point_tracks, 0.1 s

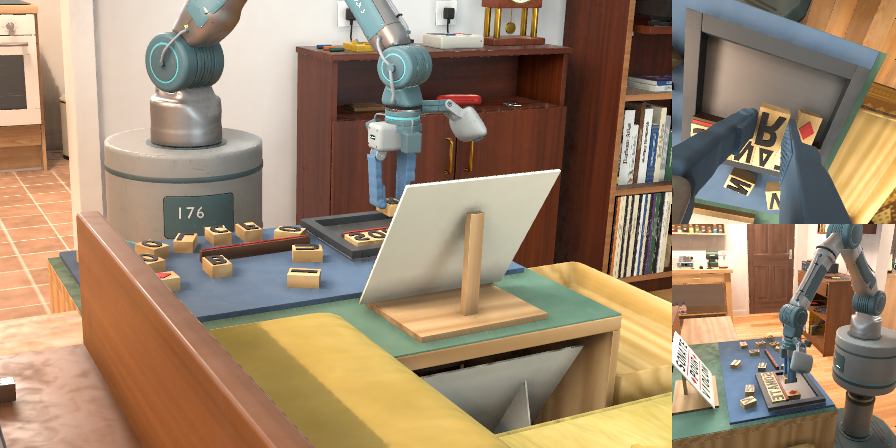R 117 -40 1745, -2 96 28, 90 -10 42, 33. Base. Camera 515, 2 -96 -28
0: (401.0, 137.1, 1.712)
1: (385.7, 202.5, 1.734)
2: (410.6, 199.9, 1.756)
base: (0.000, 0.000, 0.000)

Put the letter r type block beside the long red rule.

0: (400.6, 140.0, 1.713)
1: (387.2, 205.2, 1.737)
2: (408.4, 202.9, 1.756)
